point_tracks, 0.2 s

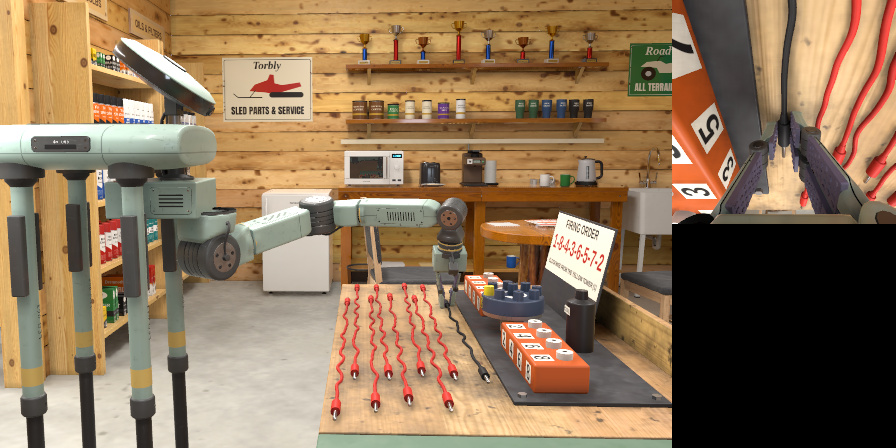R 297 201 1724, 1 93 37, -100 0 4, 15. Base. Camera 432, 0 -99 -12
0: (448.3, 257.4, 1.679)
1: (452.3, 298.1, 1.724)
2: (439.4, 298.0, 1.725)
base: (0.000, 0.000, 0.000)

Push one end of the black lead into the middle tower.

0: (448.5, 246.6, 1.677)
1: (449.8, 287.9, 1.719)
2: (442.3, 287.9, 1.720)
